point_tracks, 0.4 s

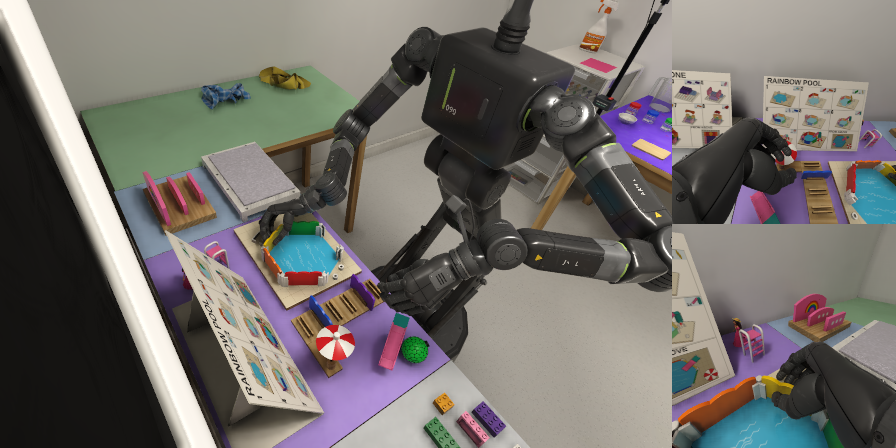R -186 40 1120, -38 91 17, -91 -40 10, 17, tips 15 31 125, 21 62 125, 4 62 125, -13 63 121, -27 64 109. L 106 117 782, -54 22 81, 65 -50 57, 18, tips 15 -30 125, 21 -63 125, 4 -63 126, -12 -63 122, -27 -65 109. Base. Camera 884, 8 -71 -70
0: (285.0, 198.5, 1.100)
1: (275.6, 239.8, 1.118)
2: (264.1, 234.6, 1.122)
3: (0.015, 0.031, 0.125)
4: (0.021, 0.062, 0.125)
5: (0.004, 0.062, 0.125)
6: (-0.013, 0.063, 0.121)
7: (-0.027, 0.064, 0.109)
10: (433.3, 275.1, 0.685)
11: (393.6, 276.7, 0.792)
12: (382.7, 287.7, 0.771)
13: (0.015, -0.030, 0.125)
14: (0.021, -0.063, 0.125)
15: (0.004, -0.063, 0.126)
16: (-0.012, -0.063, 0.122)
17: (-0.027, -0.065, 0.109)
base: (0.000, 0.000, 0.000)

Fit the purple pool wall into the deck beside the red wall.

0: (287.0, 188.6, 1.071)
1: (278.2, 231.5, 1.089)
2: (266.0, 226.3, 1.092)
4: (0.021, 0.063, 0.125)
5: (0.004, 0.063, 0.125)
7: (-0.028, 0.065, 0.109)
10: (433.3, 275.2, 0.685)
11: (393.5, 276.8, 0.792)
12: (382.7, 287.7, 0.771)
16: (-0.012, -0.064, 0.122)
